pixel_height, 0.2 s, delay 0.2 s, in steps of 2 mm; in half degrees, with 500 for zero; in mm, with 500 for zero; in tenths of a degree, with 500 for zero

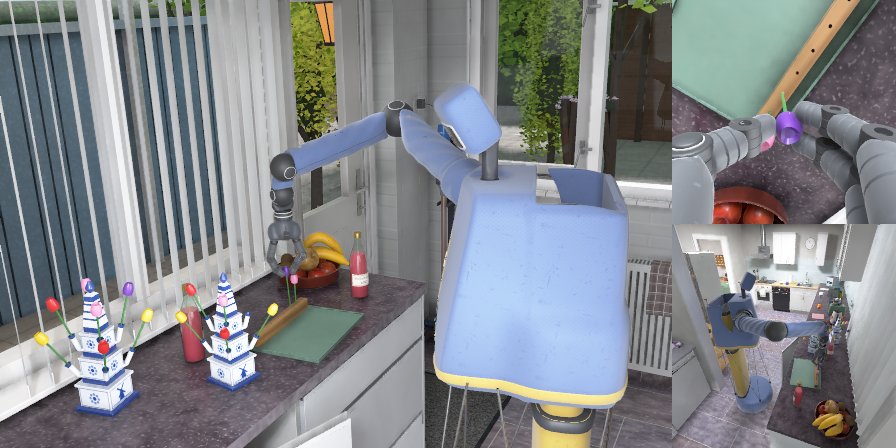R -202 820 2188, 0 100 0, -99 0 -10, 14, tips 0 -18 175, 15 19 177, -15 18 177. Base. Camera 1950, -1 29 96, 100 5 0

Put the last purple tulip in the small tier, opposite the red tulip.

R282261591500500507486t500512495i500491497m500491497 B500500500
